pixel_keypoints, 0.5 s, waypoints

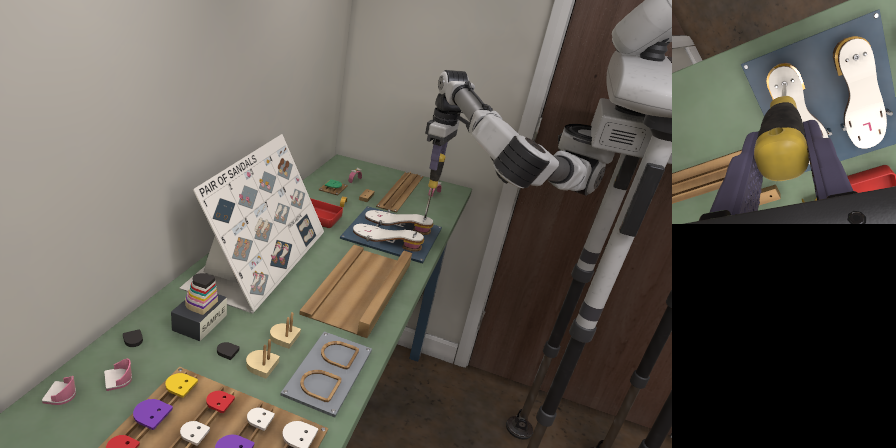R 281 -169 1524, -11 88 47, -50 36 -79, 31. Base. Camera 761, 11 -88 -47

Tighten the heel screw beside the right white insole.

R607343497599401496598409499 B500500500
